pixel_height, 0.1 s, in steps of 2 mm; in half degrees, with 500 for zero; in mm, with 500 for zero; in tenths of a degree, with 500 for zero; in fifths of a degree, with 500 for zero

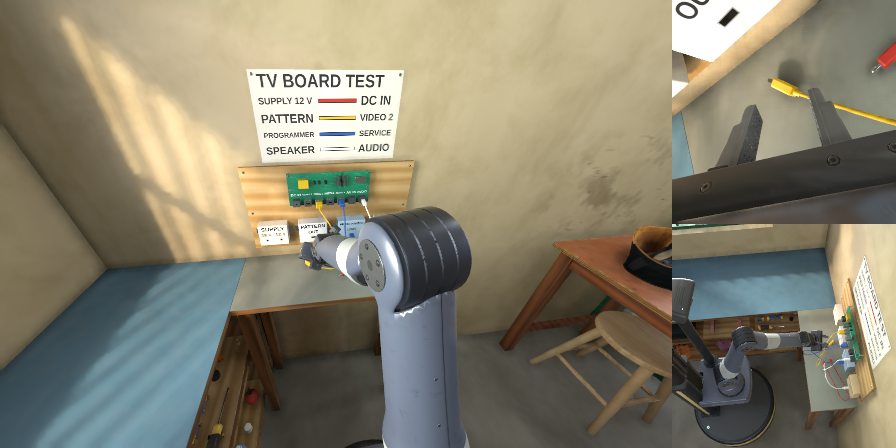R -80 514 593, -28 73 63, 93 36 1, 47. Base. Head -8 32. Camera 1358, 0 53 85, 100 0 0

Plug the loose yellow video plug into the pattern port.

R312258422500499500484 B500500500
